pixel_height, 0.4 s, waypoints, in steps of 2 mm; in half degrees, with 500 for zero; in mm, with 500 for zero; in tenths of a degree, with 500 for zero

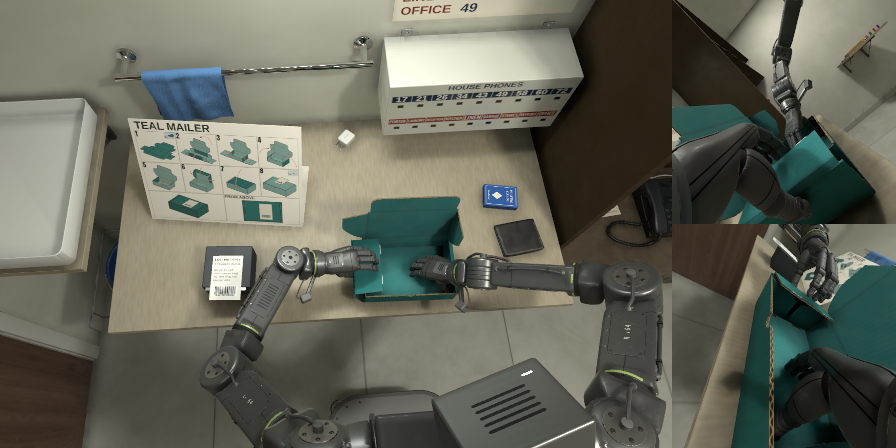R 237 1236 358, 4 100 -1, -88 4 48, 81, tips 13 -7 103, 18 89 104, 3 89 105, -11 90 102, -23 87 86. L 61 1173 368, 56 82 8, -81 57 -11, 59, tips 13 -3 105, 18 -74 106, 3 -74 105, -10 -75 102, -23 -77 91. Base. Camera 2052, -1 92 39, 100 1 0

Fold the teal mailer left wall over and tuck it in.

R429282403497500496500t498493496i500500500m499506501r500500500l500502500 L369269438497509530497t499497500i500500500m500500500r500500500l500500500 B500500500
